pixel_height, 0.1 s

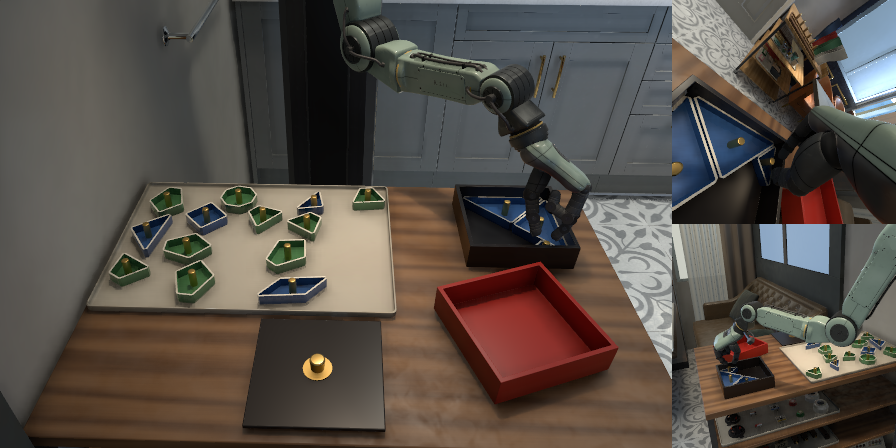R 382 637 793, -13 94 -32, 94 1 -33, 7, tips 19 38 148, 21 73 150, 9 54 78, -13 51 69. Camera 707, 0 62 79, 100 0 0

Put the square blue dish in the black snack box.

R530218091502505499503t500498500i499504500m500499505r500499506
